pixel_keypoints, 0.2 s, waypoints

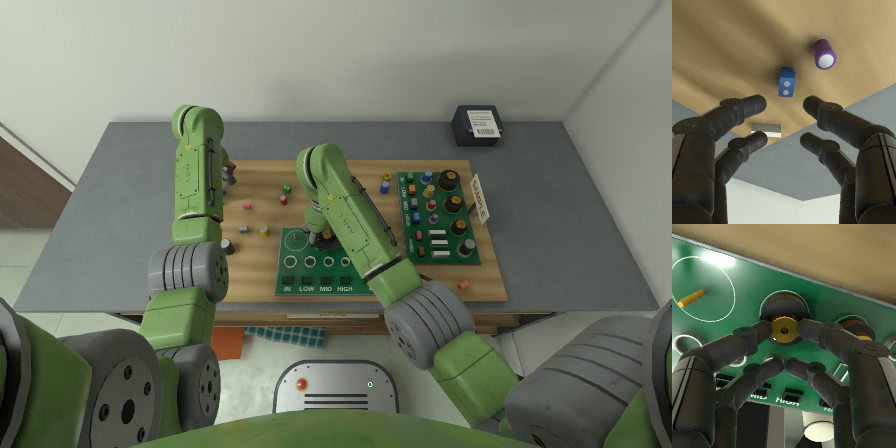R -19 39 754, 2 55 83, 95 -27 15, 18, tips 18 -16 146, 18 18 146, -18 8 143, -18 -8 143. L -338 -127 843, -25 27 93, -68 64 -37, 30, tips 18 23 147, 18 -23 146, -18 -23 147, -18 23 146. Base. Head 0 60. Camera 731, 0 -50 -87

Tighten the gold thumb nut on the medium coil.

R487480501484521505493524495t500520490i500470486m500480489r500520489 L372400500i500499500m500500500r500500500 B500500500
